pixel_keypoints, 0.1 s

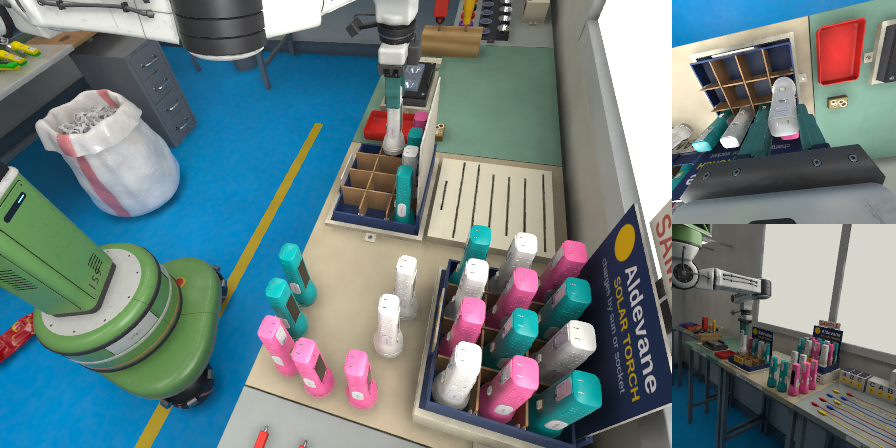R 126 -273 774, 11 62 78, 31 -76 57, 38. Base. Camera 630, -11 -62 -78

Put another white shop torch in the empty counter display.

R559235517557322529559314502 B500500500
